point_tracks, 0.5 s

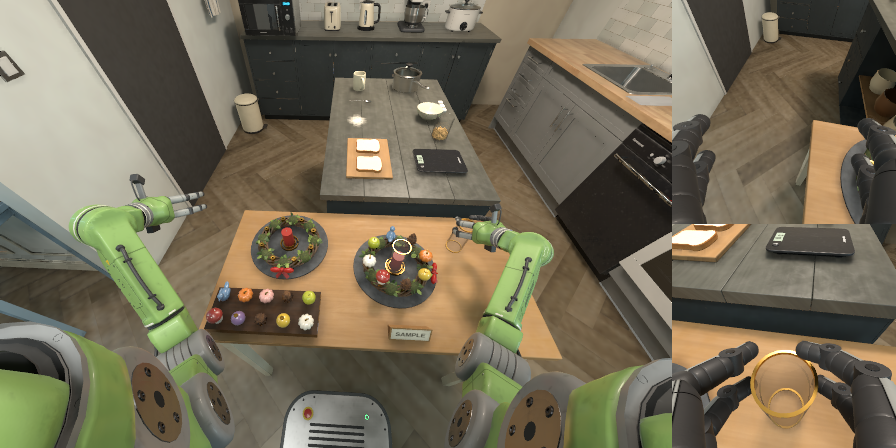R 444 -2 835, -11 -26 96, 99 -10 8, 32, tips 18 -30 145, 18 18 144, -18 34 146, -18 -34 146. L -463 -59 703, -11 -26 96, 99 -10 8, 126, tips 18 74 147, 18 -74 147, -18 -74 147, -18 74 147. Base. Head 3 50. Camera 1595, 0 -63 -77
0: (490.7, 232.9, 0.720)
1: (458.2, 223.2, 0.833)
2: (472.7, 221.6, 0.838)
3: (0.018, -0.030, 0.145)
4: (0.018, 0.018, 0.144)
5: (-0.018, 0.034, 0.146)
6: (-0.018, -0.034, 0.146)
10: (147.4, 211.2, 0.588)
11: (200.0, 199.8, 0.709)
12: (146.6, 204.7, 0.697)
13: (0.018, 0.074, 0.147)
14: (0.018, -0.074, 0.147)
15: (-0.018, -0.074, 0.147)
16: (-0.018, 0.074, 0.147)
base: (0.000, 0.000, 0.000)
head: (0.050, 0.881)

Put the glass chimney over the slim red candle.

0: (498.5, 217.2, 0.666)
1: (463.1, 209.0, 0.779)
2: (477.7, 207.5, 0.783)
3: (0.018, -0.029, 0.145)
4: (0.018, 0.017, 0.144)
5: (-0.018, 0.020, 0.144)
6: (-0.018, -0.020, 0.144)
10: (147.4, 211.4, 0.588)
11: (200.0, 199.9, 0.709)
12: (146.7, 204.8, 0.697)
